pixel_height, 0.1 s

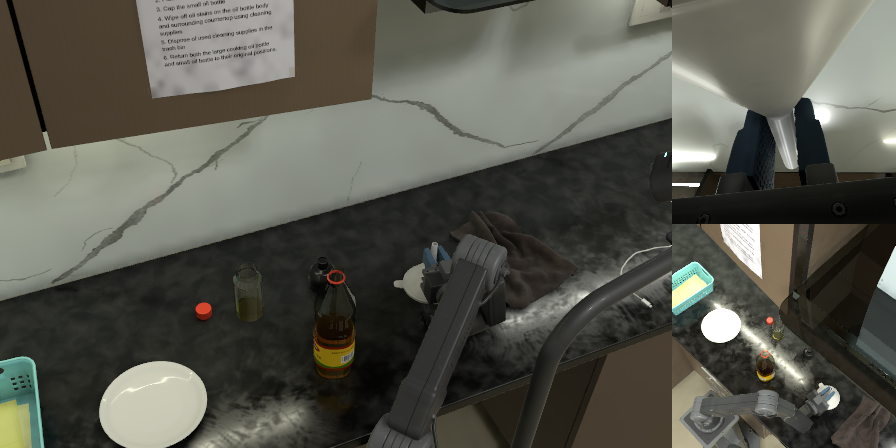R 234 1245 1242, -28 0 96, -96 0 -28, 17. Camera 1336, 1 68 73, 100 -2 0

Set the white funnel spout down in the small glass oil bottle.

R433253100500500499483
